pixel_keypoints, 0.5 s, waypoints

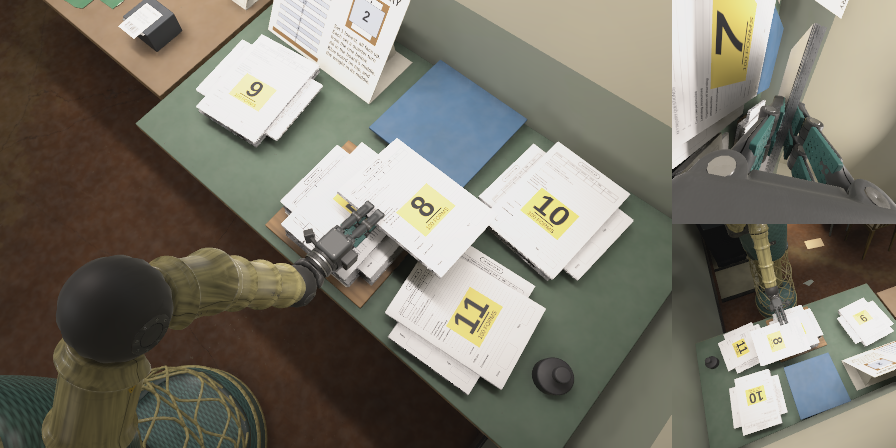R 77 -19 1054, 69 -64 34, 3 -44 -90, 11. Base. Camera 1160, -7 -35 -93

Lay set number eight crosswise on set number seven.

R444532526483485520483479530 B500500500
